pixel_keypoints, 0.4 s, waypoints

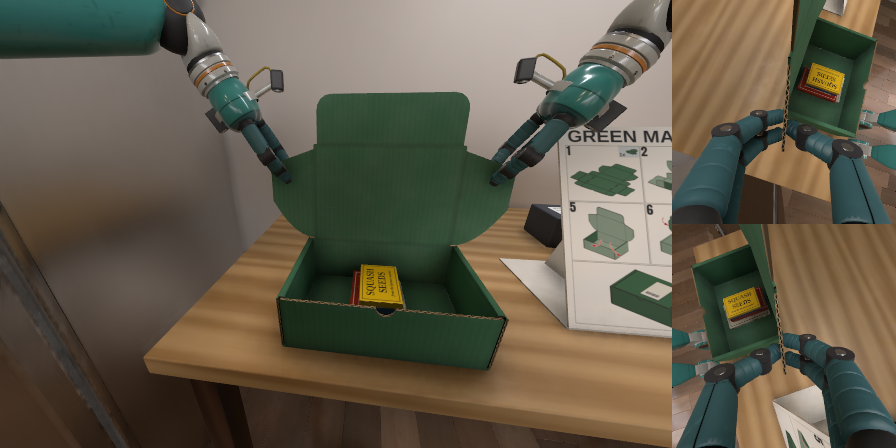R 237 -69 352, -50 72 49, 41 -30 86, 0, tips 0 -9 141, 12 4 143, -12 5 144. L -83 -79 391, 52 77 36, 15 33 -93, 0, tips 0 8 141, 12 -6 144, -12 -6 144. Base. Head 8 23. Camera 271, 0 -92 -39

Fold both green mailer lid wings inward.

R746303317651437443659434426t500520488i500483491m500482491 L403317318457435436451432427t500480488i500516492m500520490 B500500500 E499500
